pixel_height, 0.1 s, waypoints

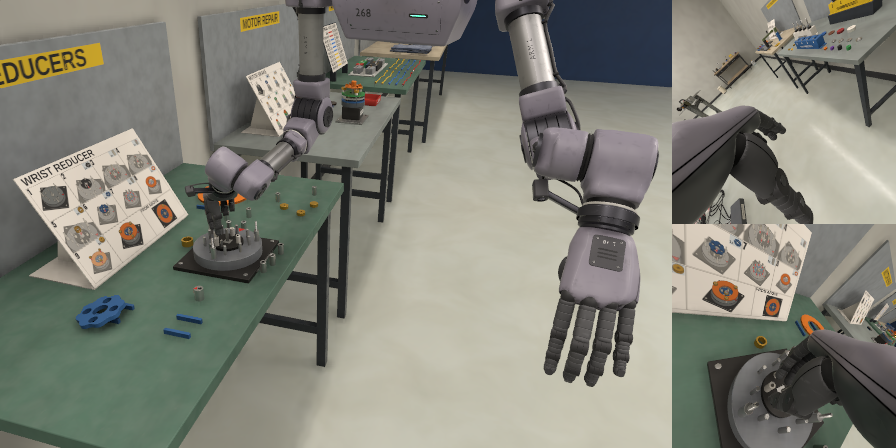R -289 583 1095, 0 100 0, -42 0 91, 19, tips 15 30 125, 22 63 126, 5 63 125, -11 40 67, -27 38 60. L 290 392 469, 0 100 0, 42 0 91, 96, tips 15 12 123, 26 -105 124, 5 -106 125, -16 -106 122, -40 -102 103. Base. Camera 692, 1 46 89, 100 -3 0

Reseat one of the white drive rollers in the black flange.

R216225108500510500499t500500499i500499500m500500501r500500500l500500499 L563336300 B500500500
